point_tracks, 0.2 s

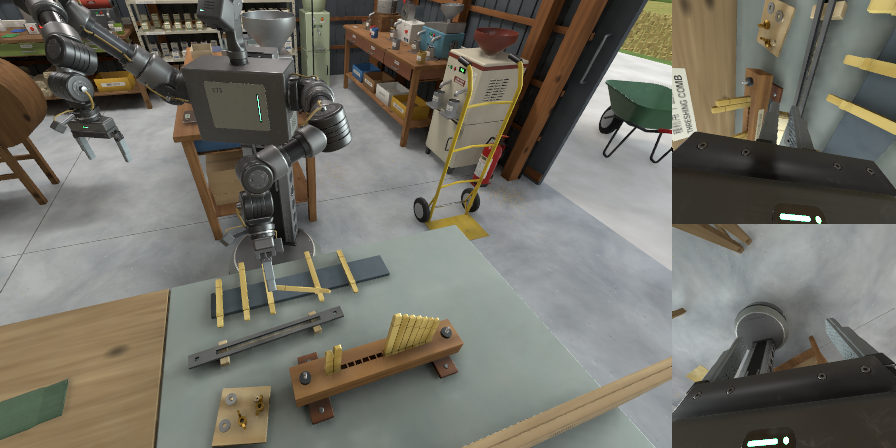R -710 -212 946, -2 74 67, -100 -8 5, 110. L -161 154 753, 19 98 -2, -23 7 97, 15. Base. Camera 769, 3 -74 -67
0: (88.0, 118.0, 0.865)
1: (128.2, 156.7, 0.943)
2: (88.5, 153.8, 0.949)
10: (261.5, 237.4, 0.756)
11: (270.3, 283.8, 0.770)
12: (270.6, 285.6, 0.737)
base: (0.000, 0.000, 0.000)

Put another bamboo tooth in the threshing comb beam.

0: (88.1, 117.9, 0.865)
1: (128.2, 156.7, 0.942)
2: (88.4, 153.8, 0.949)
10: (275.9, 240.8, 0.736)
11: (283.6, 290.4, 0.723)
12: (287.8, 289.5, 0.708)
